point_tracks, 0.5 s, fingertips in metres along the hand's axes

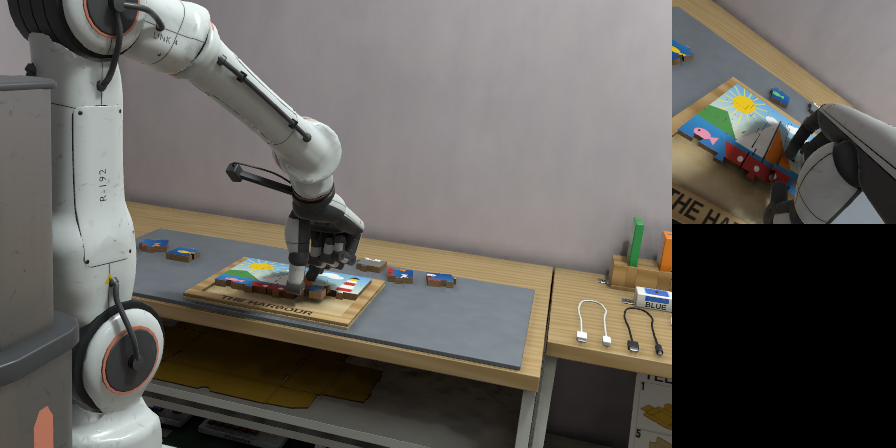R -51 108 1250, -11 96 26, 30 -22 93, 23, tips 24 36 155, 24 98 157, 9 64 89, -15 61 80, -31 60 73. Base. Camera 434, 8 -97 -24
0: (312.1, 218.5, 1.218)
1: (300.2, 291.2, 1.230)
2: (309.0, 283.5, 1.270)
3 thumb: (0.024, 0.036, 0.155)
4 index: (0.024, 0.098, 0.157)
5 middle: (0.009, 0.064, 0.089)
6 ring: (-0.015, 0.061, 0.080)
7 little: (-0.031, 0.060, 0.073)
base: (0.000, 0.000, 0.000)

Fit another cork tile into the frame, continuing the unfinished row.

0: (312.9, 220.9, 1.218)
1: (302.1, 292.1, 1.237)
2: (307.8, 287.0, 1.263)
3 thumb: (0.024, 0.038, 0.155)
4 index: (0.024, 0.096, 0.156)
6 ring: (-0.015, 0.062, 0.079)
